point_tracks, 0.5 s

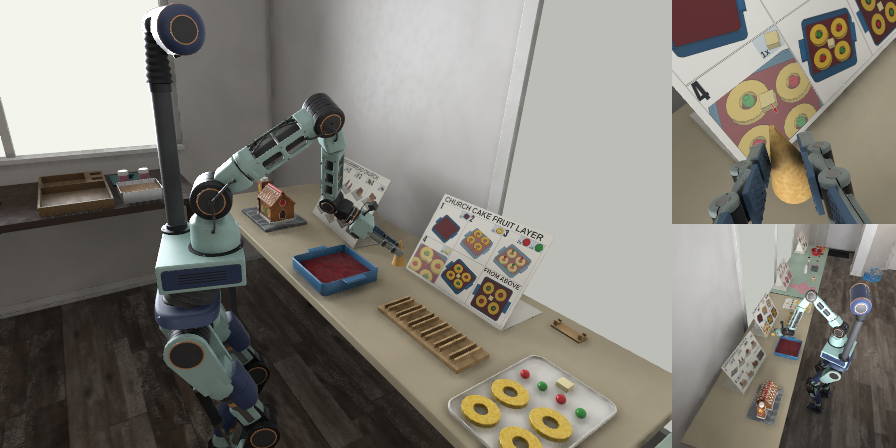R 209 85 1448, 80 58 16, -9 38 -92, 28. Base. Camera 731, 3 -92 -38
0: (368.4, 227.5, 1.429)
1: (395.7, 244.8, 1.470)
2: (396.3, 250.9, 1.426)
base: (0.000, 0.000, 0.000)

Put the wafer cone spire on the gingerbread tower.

0: (348.4, 207.5, 1.484)
1: (373.6, 222.9, 1.541)
2: (375.9, 227.9, 1.499)
